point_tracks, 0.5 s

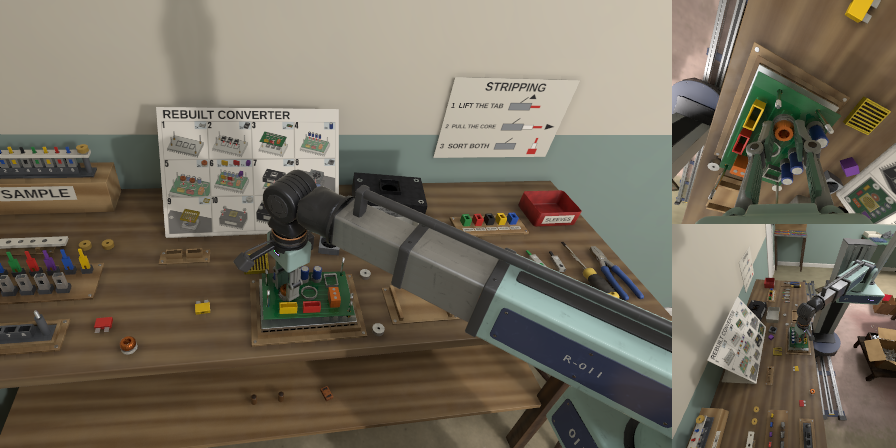R -98 126 894, -10 75 65, -63 -55 54, 25. Base. Camera 753, 9 -76 -64
0: (287.9, 242.2, 0.816)
1: (292.6, 293.1, 0.882)
2: (279.7, 279.0, 0.906)
base: (0.000, 0.000, 0.000)

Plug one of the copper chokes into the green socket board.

0: (287.8, 241.1, 0.814)
1: (294.6, 294.7, 0.876)
2: (277.5, 275.8, 0.908)
